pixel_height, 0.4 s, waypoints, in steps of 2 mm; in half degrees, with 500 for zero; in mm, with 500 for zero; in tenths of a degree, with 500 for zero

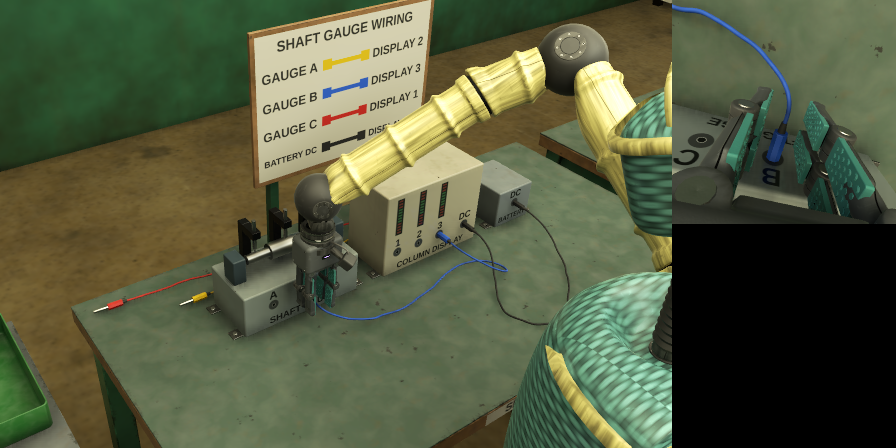R -16 940 1134, -1 100 2, -81 0 -58, 32. Base. Camera 1869, 1 56 83, 100 -2 0

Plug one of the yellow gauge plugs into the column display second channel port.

R354265527501507500516
